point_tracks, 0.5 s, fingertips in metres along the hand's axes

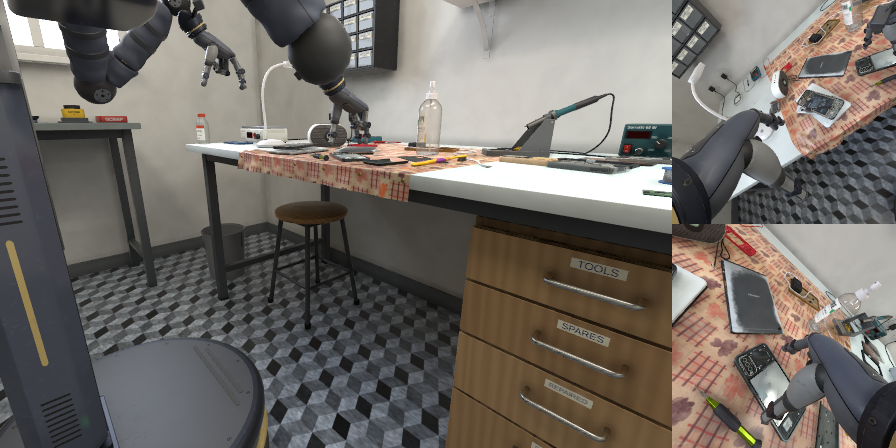R 32 -225 913, 1 96 29, 76 -20 61, 96, tips 15 -11 123, 24 101 126, 6 106 125, -10 40 67, -21 39 59. L -326 -408 989, 0 96 29, -75 19 -63, 96, tips 15 12 123, 23 -106 124, 6 -106 125, -10 -40 67, -21 -39 60. Base. Camera 856, 0 -96 -29
0: (346.6, 91.7, 0.878)
1: (330.1, 140.5, 0.878)
2: (362.2, 138.4, 0.949)
3 thumb: (0.015, -0.011, 0.123)
4 index: (0.024, 0.101, 0.126)
5 middle: (0.006, 0.106, 0.125)
6 ring: (-0.010, 0.040, 0.067)
7 little: (-0.021, 0.039, 0.059)
10: (218.9, 36.6, 0.954)
11: (203.1, 81.1, 0.952)
12: (241.3, 84.0, 1.026)
13 thumb: (0.015, 0.012, 0.123)
14 index: (0.023, -0.106, 0.124)
15 middle: (0.006, -0.106, 0.125)
16 ring: (-0.010, -0.040, 0.067)
17 little: (-0.021, -0.039, 0.060)
base: (0.000, 0.000, 0.000)

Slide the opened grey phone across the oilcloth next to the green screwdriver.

0: (346.6, 98.4, 0.883)
1: (330.3, 147.0, 0.882)
2: (362.0, 144.4, 0.954)
3 thumb: (0.015, -0.011, 0.124)
4 index: (0.024, 0.105, 0.124)
10: (218.9, 36.7, 0.955)
11: (203.1, 81.2, 0.952)
12: (241.3, 84.0, 1.026)
